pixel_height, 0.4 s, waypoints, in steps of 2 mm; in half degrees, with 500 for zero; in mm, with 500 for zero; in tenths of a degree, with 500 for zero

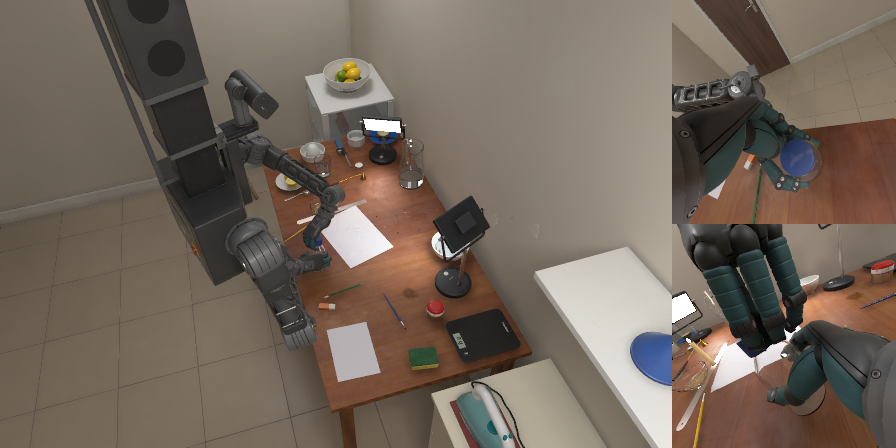R -184 1573 1360, 3 58 81, 100 0 -4, 57, tips 17 11 124, 21 82 125, 5 84 124, -12 84 121. L -184 1500 1351, -1 100 1, 73 0 68, 0, tips 19 -61 115, 28 -54 123, 7 -52 124, -12 -54 122. Base. Camera 2388, -5 72 69, 100 7 0

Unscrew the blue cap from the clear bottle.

R315254407500500500485t498555479i499465491m500483497r501490500 L313243444500500500500t496512504i495495503m497501500r500500500 B500500500
